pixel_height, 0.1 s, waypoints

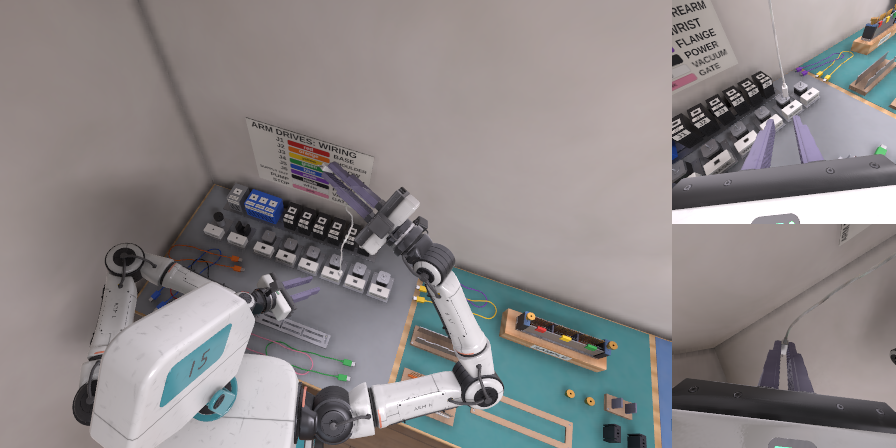R 9 571 453, -73 -21 65, -54 75 -37, 11. L -44 1100 426, 68 57 46, 56 0 -83, 32. Base. Camera 1274, 2 86 51, 100 -3 0

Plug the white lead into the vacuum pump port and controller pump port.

R331171703500500500489 L320281174501501502500 B500500500
